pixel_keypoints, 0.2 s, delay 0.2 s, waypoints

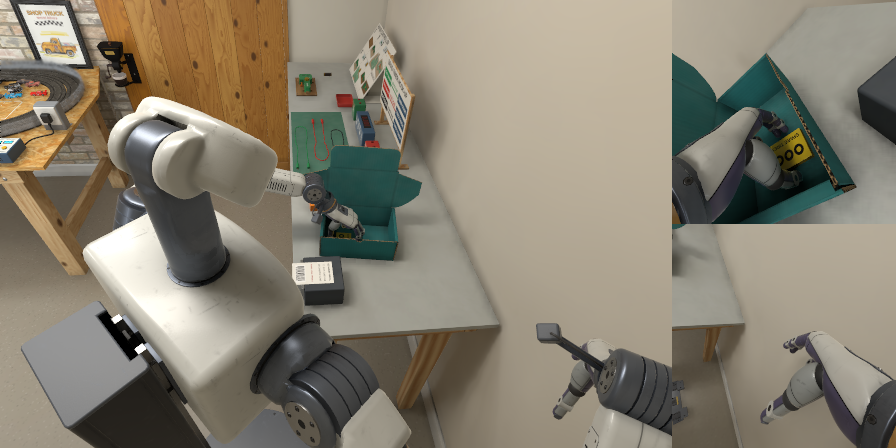R 384 259 604, -5 71 71, 67 -50 55, 96, tips 15 -12 123, 23 106 124, 6 106 125, -10 40 66, -21 39 60. L 26 51 1221, -5 71 70, -100 -7 -1, 65, tips 15 -6 125, 24 -86 126, 6 -86 126, -10 -41 61, -22 -40 55. Base. Camera 915, 5 -71 -71

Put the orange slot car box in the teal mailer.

R776684501t500500500i500500500m500500500r500500500l500500500 L510481497496519498519522498t500499500i500500500m500500500r500500505l501502503 B500500499
